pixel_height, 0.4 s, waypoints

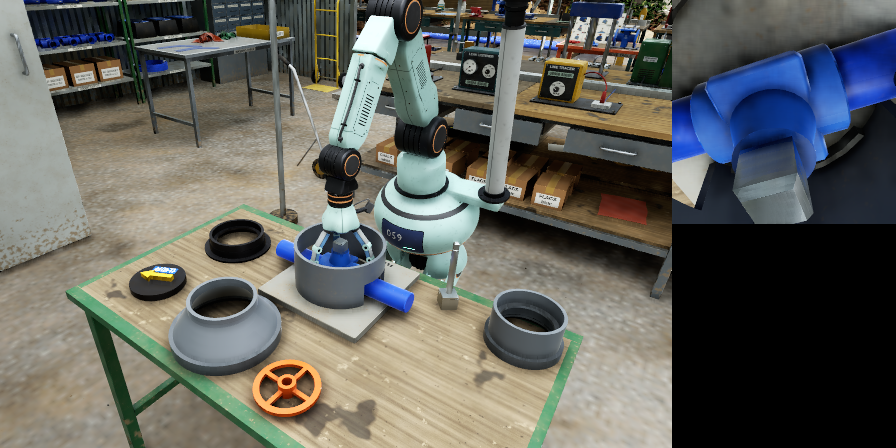R 16 637 959, 2 100 -6, 11 -6 -99, 142, tips 0 -95 138, 68 40 146, -68 40 146. Base. Camera 732, 0 49 87, 100 -1 0

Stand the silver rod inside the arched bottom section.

R340255101500500500469t500523509i479487501m520488501 B500500500
